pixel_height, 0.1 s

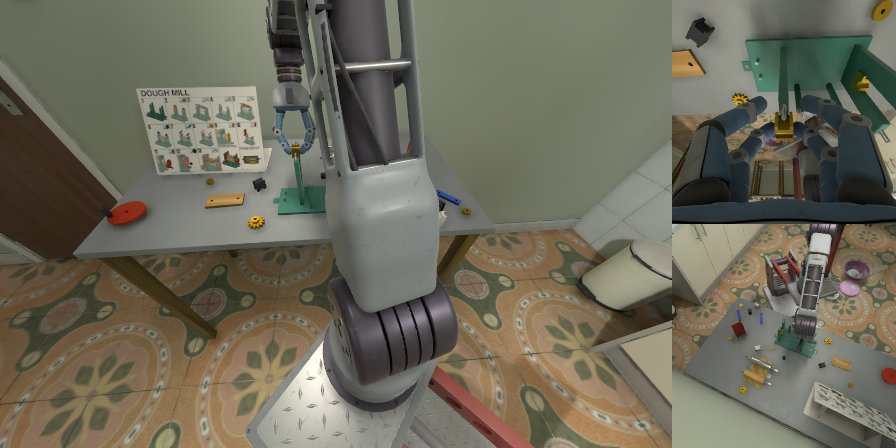R -110 304 577, 2 94 -35, 100 1 7, 36, tips 18 -26 147, 18 26 146, -18 16 149, -18 -16 150. Base. Head -51 47. Camera 480, 0 73 68, 100 0 0

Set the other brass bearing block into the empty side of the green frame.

R295147171500500500499t500500500i500500500m500486495r500515495 B500500500 E501500
